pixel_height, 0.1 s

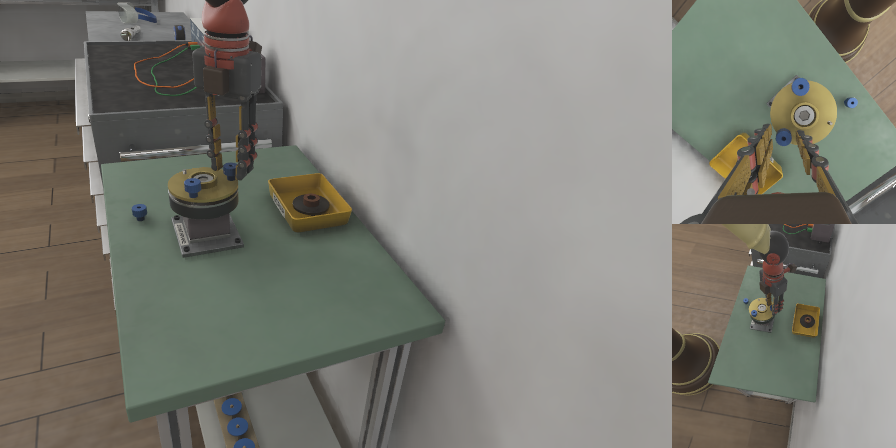R -145 368 749, 0 100 1, -96 0 28, 38. Camera 507, 5 54 84, 100 -9 0

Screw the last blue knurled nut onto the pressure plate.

R230160138500500500500
